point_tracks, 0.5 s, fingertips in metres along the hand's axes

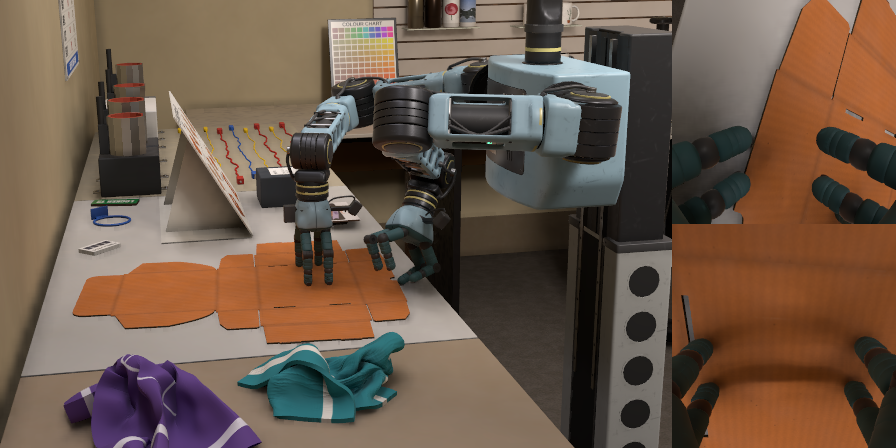R -41 82 1844, 1 97 26, 18 25 -95, 99, tips 18 -58 132, 19 58 132, -19 55 132, -19 -59 132. L 101 98 1750, -34 90 -27, -77 -43 -48, 37, tips 19 27 111, 19 -27 111, -19 -30 114, -19 26 111. Base. Camera 575, -2 -97 -26
0: (311.5, 204.5, 1.814)
1: (307.8, 258.3, 1.901)
2: (317.7, 277.1, 1.788)
3 thumb: (0.018, -0.058, 0.132)
4 index: (0.019, 0.058, 0.132)
5 middle: (-0.019, 0.055, 0.132)
6 ring: (-0.019, -0.059, 0.132)
10: (413.9, 217.0, 1.782)
11: (380.3, 272.0, 1.736)
12: (404.2, 284.9, 1.764)
13 thumb: (0.019, 0.027, 0.111)
14 index: (0.019, -0.027, 0.111)
15 middle: (-0.019, -0.030, 0.114)
16 ring: (-0.019, 0.026, 0.111)
base: (0.000, 0.000, 0.000)

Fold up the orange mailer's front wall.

0: (311.9, 210.5, 1.818)
1: (308.5, 263.8, 1.907)
2: (318.9, 283.2, 1.791)
3 thumb: (0.019, -0.059, 0.132)
5 middle: (-0.019, 0.058, 0.132)
6 ring: (-0.019, -0.058, 0.132)
10: (417.9, 217.5, 1.761)
11: (375.2, 270.8, 1.735)
12: (397.8, 284.1, 1.765)
13 thumb: (0.019, 0.026, 0.111)
15 middle: (-0.019, -0.023, 0.107)
16 ring: (-0.019, 0.027, 0.111)
